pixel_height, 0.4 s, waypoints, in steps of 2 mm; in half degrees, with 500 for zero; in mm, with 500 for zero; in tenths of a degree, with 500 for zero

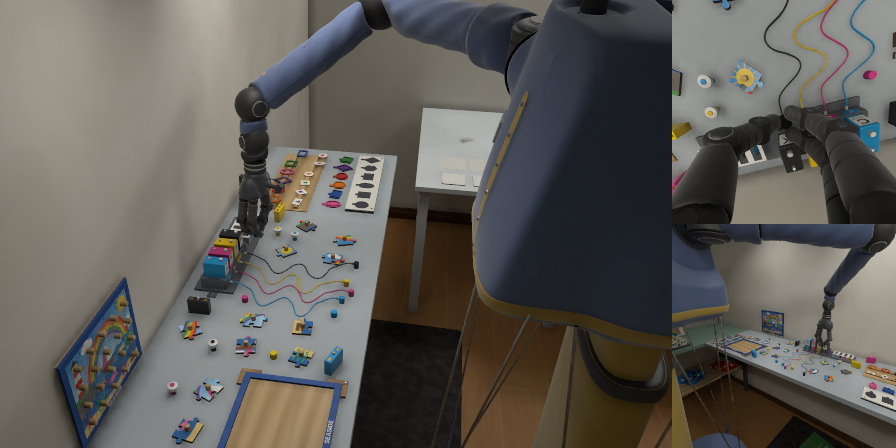R -210 931 1463, -2 100 -5, -45 -5 -89, 4, tips 0 -16 177, 15 9 178, -15 12 178. Base. Camera 1842, 1 53 85, 100 -1 0

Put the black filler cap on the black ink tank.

R236219462500503500496t500505498i500496498m500497499 B500500500
